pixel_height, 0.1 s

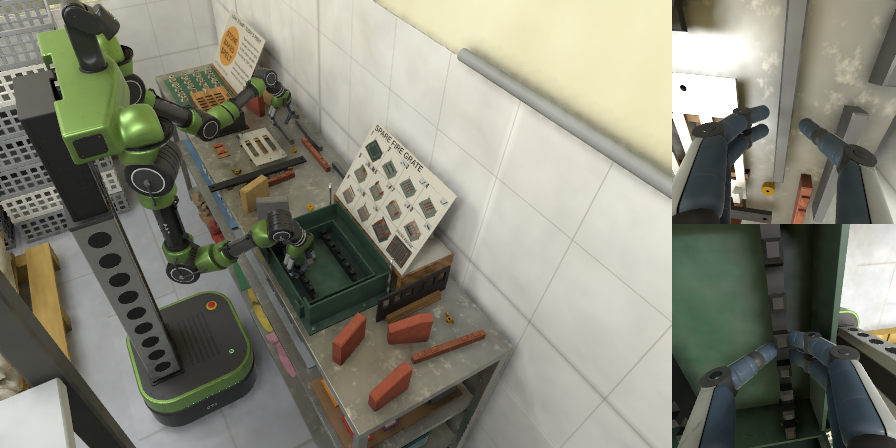R -109 1205 981, -9 99 -6, -86 -11 -49, 8, tips 0 -15 144, 12 11 146, -12 10 146. L -234 1207 1832, -8 100 -4, 88 9 47, 32, tips 0 25 145, 12 -24 147, -12 -24 147. Base. Camera 1247, 1 71 70, 100 -1 0

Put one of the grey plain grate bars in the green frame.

R298271034498500503492t500517492i500487494m500482491 L281125020500500500492t500496499i500504499m500504499
